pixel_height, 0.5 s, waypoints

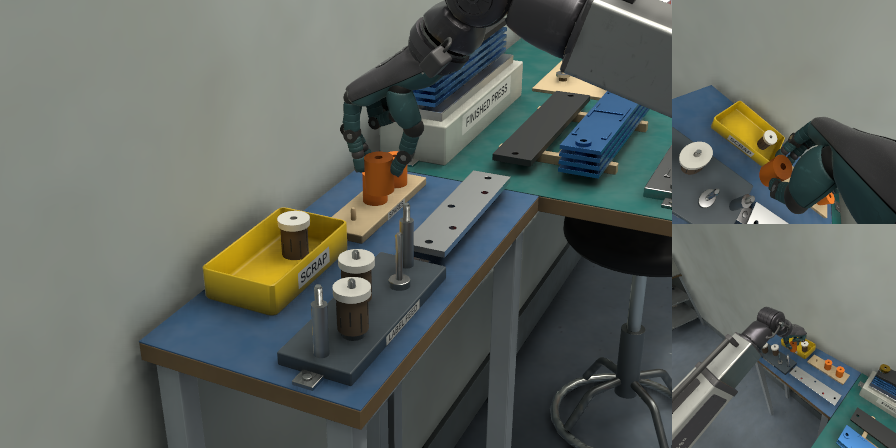R 33 438 1010, 0 100 1, -87 -1 48, 23, tips 15 28 122, 23 67 123, 6 65 123, -8 28 65, -17 31 56. Base. Camera 575, -2 45 89, 100 4 0

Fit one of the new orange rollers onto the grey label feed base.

R399193127499500500485t503524490i499487497m500488495r500500498l501500501
